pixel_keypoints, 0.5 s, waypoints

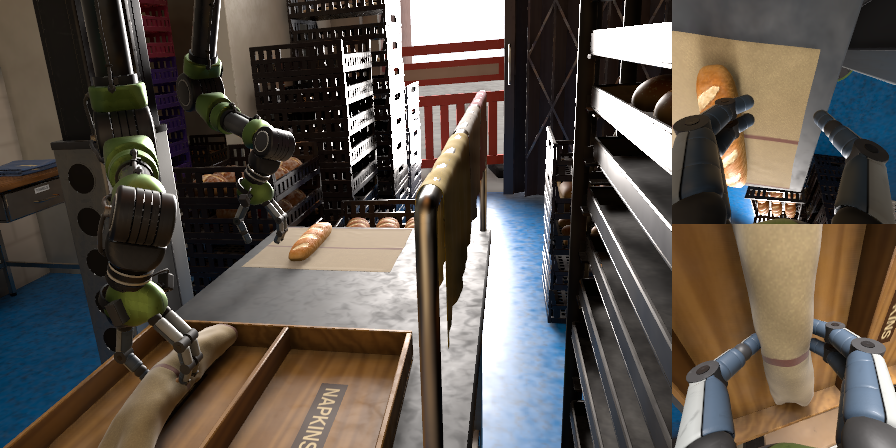R -241 214 807, 34 92 20, 91 -26 -33, 48, tips 0 -31 145, 12 33 147, -12 33 146. L -179 32 1387, 14 95 27, -95 5 31, 66, tips 0 42 146, 12 -41 146, -12 -41 147. Base. Camera 470, -8 -95 -29

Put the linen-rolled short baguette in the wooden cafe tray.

R291617505304732506334727514t500517496i500485497m500486497 L418447500410519501444517499t500500500i500500500m500500500 B500500500
